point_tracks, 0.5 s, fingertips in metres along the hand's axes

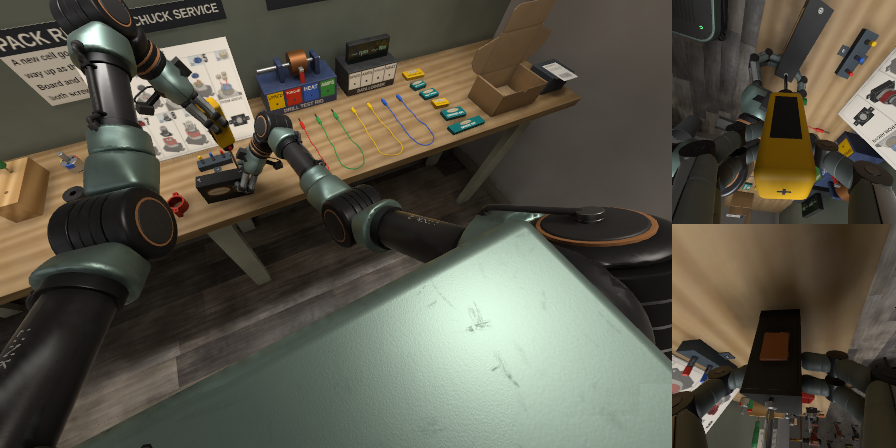R -295 -132 758, -61 43 66, 21 90 -39, 37, tips 0 -33 131, 12 21 129, -12 21 129. L -283 -243 576, 27 24 93, -66 -66 36, 36, tips 0 27 145, 12 -25 145, -12 -25 145. Base. Camera 649, 0 -49 -87
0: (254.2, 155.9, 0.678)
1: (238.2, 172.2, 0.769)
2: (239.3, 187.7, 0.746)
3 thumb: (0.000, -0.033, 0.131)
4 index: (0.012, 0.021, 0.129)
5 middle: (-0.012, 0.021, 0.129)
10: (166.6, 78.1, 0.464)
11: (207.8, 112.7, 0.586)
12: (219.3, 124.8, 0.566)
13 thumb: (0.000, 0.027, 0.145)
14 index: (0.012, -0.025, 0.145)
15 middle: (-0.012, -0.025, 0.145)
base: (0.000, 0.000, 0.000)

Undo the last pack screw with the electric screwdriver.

0: (254.1, 155.8, 0.679)
1: (238.4, 174.1, 0.767)
2: (239.1, 185.5, 0.750)
3 thumb: (0.000, -0.020, 0.127)
4 index: (0.012, 0.012, 0.125)
5 middle: (-0.012, 0.011, 0.124)
10: (164.0, 73.7, 0.458)
11: (207.6, 111.5, 0.577)
12: (216.1, 120.3, 0.562)
13 thumb: (0.000, 0.002, 0.136)
14 index: (0.012, -0.004, 0.138)
15 middle: (-0.012, -0.004, 0.138)
